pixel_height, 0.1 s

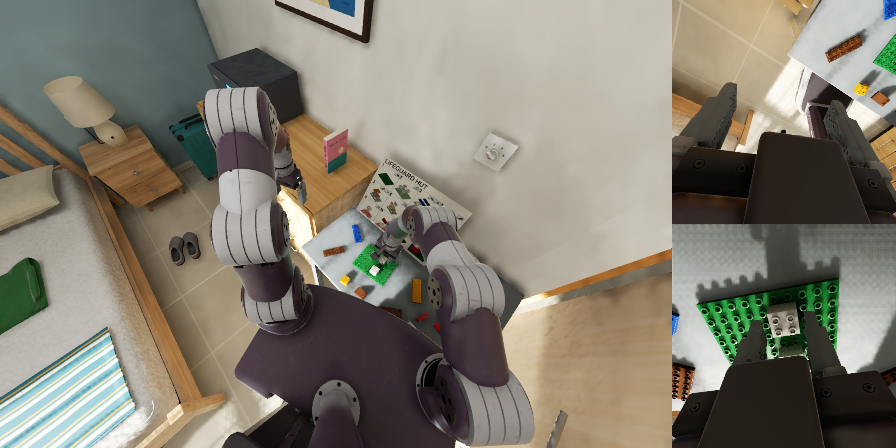R 207 891 392, 0 100 -1, 78 0 -63, 42. L -160 612 504, 0 100 0, 90 0 -43, 94. Base. Camera 937, 0 85 53, 100 0 0

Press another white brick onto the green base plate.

R388255085500501500514 L289194325500500500500 B500500500
